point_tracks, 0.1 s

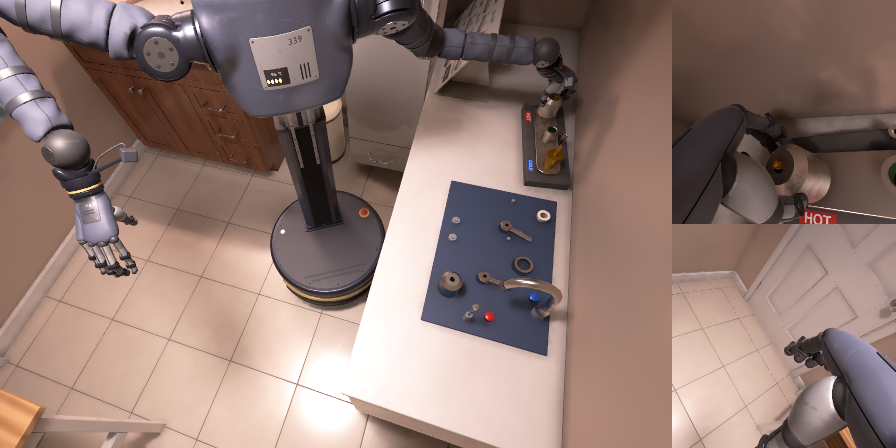R -435 45 806, 8 48 87, 21 85 -49, 96, tips 15 -12 123, 21 106 124, 4 106 125, -13 107 122, -28 104 102. L 678 -387 1186, 9 47 88, -95 31 -7, 47, tips 15 -15 124, 24 -78 125, 6 -77 125, -10 -43 56, -22 -42 51. Base. Camera 1011, -8 -48 -87
0: (94.5, 215.8, 0.702)
1: (131.8, 220.9, 0.835)
2: (129.0, 268.6, 0.778)
3: (0.015, -0.012, 0.123)
4: (0.021, 0.106, 0.124)
5: (0.004, 0.106, 0.125)
6: (-0.013, 0.107, 0.122)
7: (-0.028, 0.104, 0.102)
10: (569.3, 67.4, 1.080)
11: (542.0, 102.2, 1.183)
12: (561.5, 96.0, 1.188)
13: (0.015, -0.015, 0.124)
14: (0.024, -0.078, 0.125)
15: (0.006, -0.077, 0.125)
16: (-0.010, -0.043, 0.056)
17: (-0.022, -0.042, 0.051)
base: (0.000, 0.000, 0.000)

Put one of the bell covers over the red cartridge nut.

0: (94.3, 215.9, 0.702)
1: (131.7, 221.0, 0.835)
2: (128.9, 268.7, 0.778)
10: (568.4, 68.6, 1.085)
11: (543.5, 102.5, 1.189)
12: (558.6, 97.7, 1.193)
13: (0.016, -0.035, 0.120)
14: (0.023, -0.068, 0.124)
15: (0.006, -0.067, 0.123)
16: (-0.011, -0.042, 0.056)
17: (-0.021, -0.042, 0.051)
